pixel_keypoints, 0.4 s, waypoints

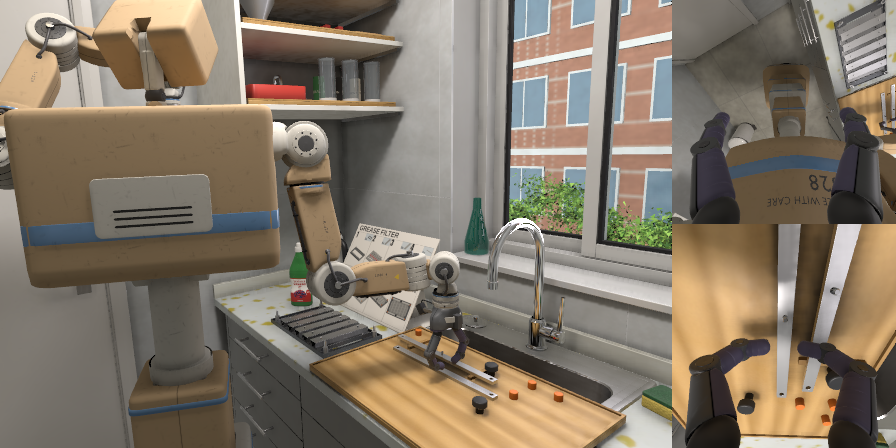R 260 331 1042, 6 99 13, 82 -12 55, 28, tips 0 -23 130, 0 22 131. L -412 -134 1145, 4 98 17, 98 -7 19, 126, tips 0 75 146, 0 -74 147. Base. Camera 552, -4 -98 -17

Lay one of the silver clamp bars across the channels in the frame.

R610622536606698539618690534t500500500i500500500 L334349500368419500309423500
